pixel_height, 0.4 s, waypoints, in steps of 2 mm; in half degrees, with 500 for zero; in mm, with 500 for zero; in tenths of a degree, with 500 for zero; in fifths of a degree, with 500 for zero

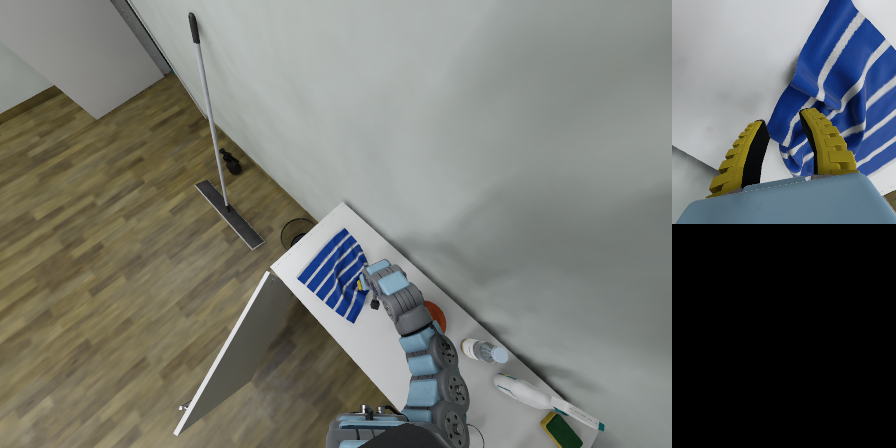R 126 942 118, 0 100 0, -97 0 -25, 43. Base. Head -25 69. Camera 1810, 0 93 36, 100 0 0

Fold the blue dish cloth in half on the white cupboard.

R369281434500468500508 B500500500
